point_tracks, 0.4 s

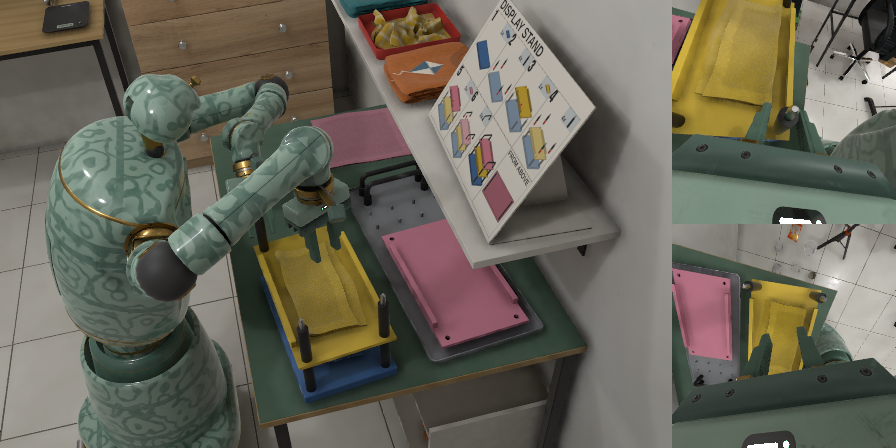R -19 44 1282, 13 78 62, -76 48 -44, 36. L -162 14 1566, 20 98 -6, -97 20 -12, 36. Base. Camera 1237, -7 -74 -67
0: (314.3, 193.7, 1.208)
1: (336.0, 240.0, 1.295)
2: (312.2, 255.4, 1.270)
10: (249.6, 175.8, 1.573)
11: (247.9, 232.0, 1.562)
12: (273.0, 227.0, 1.569)
base: (0.000, 0.000, 0.000)

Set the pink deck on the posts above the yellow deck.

0: (314.1, 193.6, 1.208)
1: (335.9, 239.9, 1.295)
2: (312.1, 255.3, 1.270)
10: (248.6, 173.0, 1.573)
11: (246.9, 229.1, 1.563)
12: (272.1, 224.1, 1.569)
